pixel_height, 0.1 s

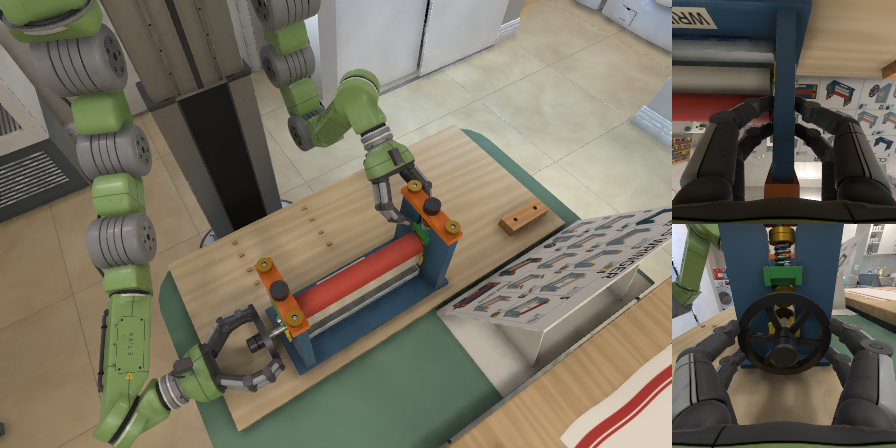R -153 722 228, 86 -1 51, 51 0 -86, 93, tips 19 -55 147, 18 55 147, -18 55 147, -18 -54 147. L 130 658 451, 41 62 -67, 85 0 52, 13, tips 18 14 145, 18 -15 145, -18 -17 146, -18 17 146. Base. Camera 800, -2 83 55, 100 3 0

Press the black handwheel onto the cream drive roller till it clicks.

R265337079500500500485t498533497i502445489m502446490r502555488 L411215142501500501487t500466478i500546465m500550462r500449460 B500500500
